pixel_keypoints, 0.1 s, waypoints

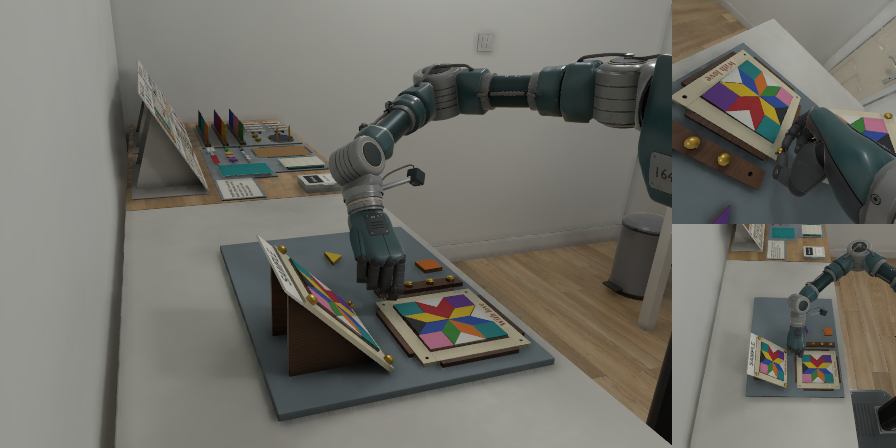R 76 116 891, -3 93 37, 32 36 -88, 2, tips 18 33 107, 18 57 109, 6 44 65, -9 41 58, -21 40 53. Base. Camera 1287, 2 -93 -37

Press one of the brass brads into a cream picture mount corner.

R551505500544604497549612502t500503498i500496497m500501499r499501499l500500500 B500500500
